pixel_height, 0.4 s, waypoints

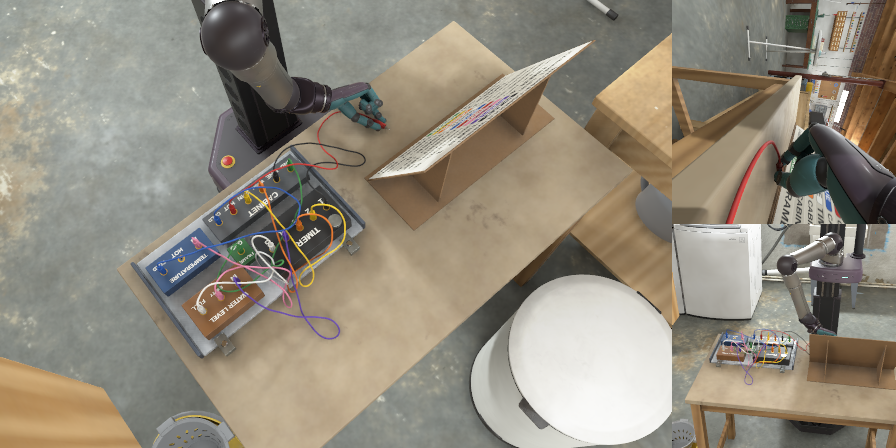R 36 1151 726, 69 57 -46, 59 -6 80, 0, tips 13 36 125, 16 58 127, 7 44 67, -10 40 60, -21 40 54. Base. Camera 1149, -5 92 38, 100 5 0

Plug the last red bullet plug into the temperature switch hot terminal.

R377118010500500502500t505520493i504478492m500501496r500502497l500502497 B500500500
